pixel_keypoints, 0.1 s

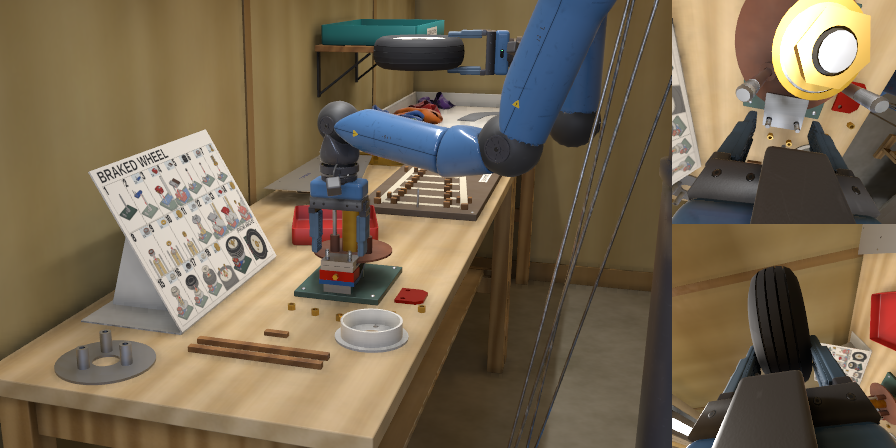R 264 -387 1904, -99 -4 16, 1 96 28, 68. L 6 40 1520, 0 96 27, 96 8 -28, 74. Camera 556, -1 -96 -28

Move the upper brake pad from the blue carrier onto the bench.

R669243500617215500615267498 L503448502528547502479540502
